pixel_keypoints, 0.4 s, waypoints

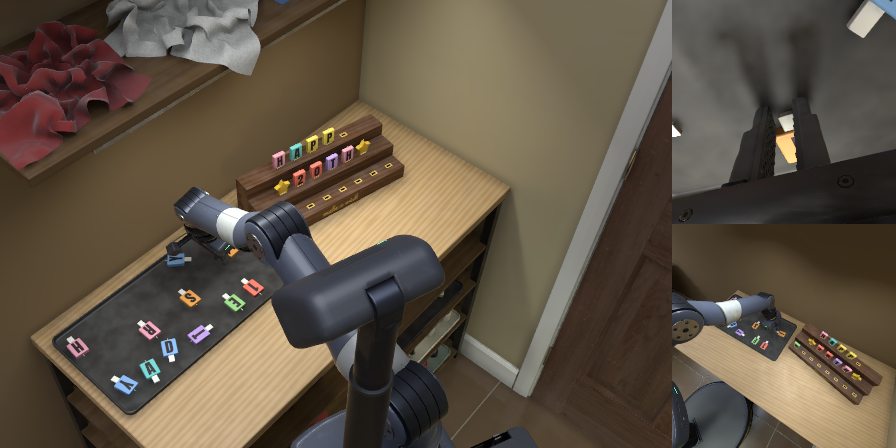R -271 78 1853, 12 51 85, -78 -48 40, 16. Base. Camera 1461, 4 -67 -74

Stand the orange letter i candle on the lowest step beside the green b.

R372500492390545493378534492
